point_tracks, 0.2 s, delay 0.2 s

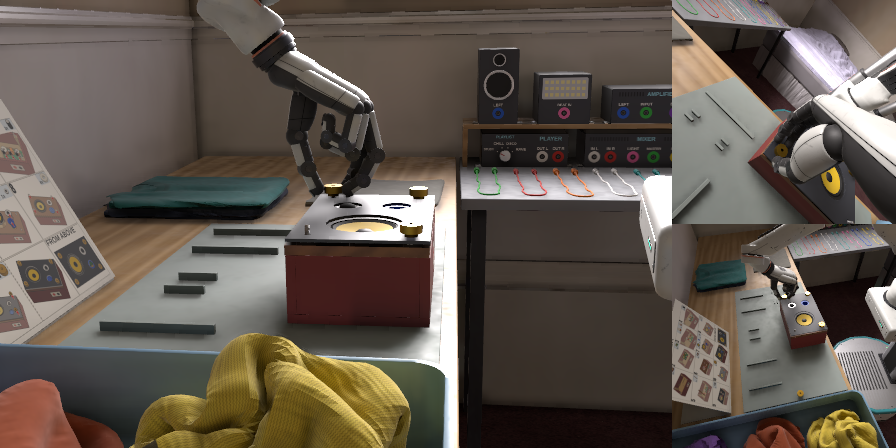R -5 -61 1183, 1 98 21, 100 -3 9, 24, tips 20 43 176, 34 89 178, 9 89 177, -14 59 81, -31 59 73. Base. Camera 347, -2 -97 -23
0: (330.9, 98.2, 1.158)
1: (316.3, 181.7, 1.181)
2: (346.6, 181.0, 1.185)
3: (0.020, 0.043, 0.176)
4: (0.034, 0.089, 0.178)
5: (0.009, 0.089, 0.177)
6: (-0.014, 0.059, 0.081)
7: (-0.031, 0.059, 0.073)
base: (0.000, 0.000, 0.000)

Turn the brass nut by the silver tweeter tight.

0: (330.4, 97.3, 1.154)
1: (323.0, 183.1, 1.162)
2: (341.1, 178.3, 1.199)
3: (0.021, 0.043, 0.176)
4: (0.033, 0.091, 0.178)
5: (0.009, 0.090, 0.177)
6: (-0.014, 0.057, 0.090)
7: (-0.031, 0.056, 0.081)
